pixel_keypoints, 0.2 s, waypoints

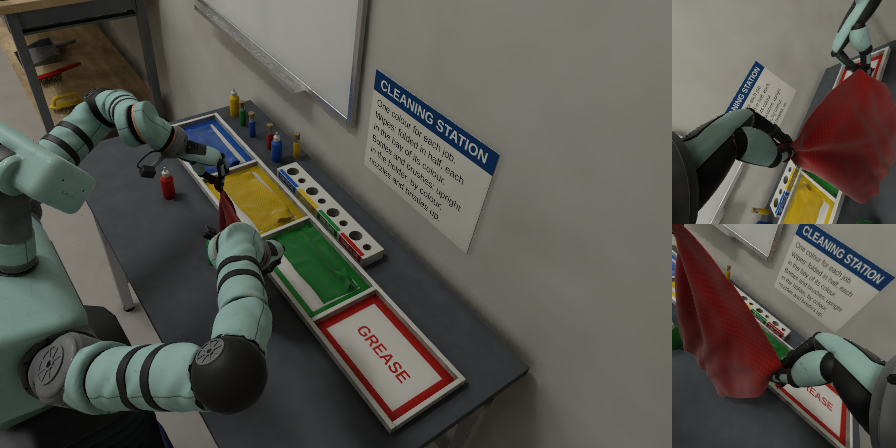R -148 89 1093, -26 55 79, 74 -42 53, 0, tips 13 38 105, 18 43 106, 3 37 104. L -251 -87 1143, 12 61 78, -98 18 1, 0, tips 13 -40 103, 18 -44 106, 3 -37 103. Base. Camera 1066, 7 -73 -68

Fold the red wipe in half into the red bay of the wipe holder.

R436512491422566489433557492t505537475i496472483m502490493 L366375511377443505386439507t505469479i497526485m501507496 B500499500
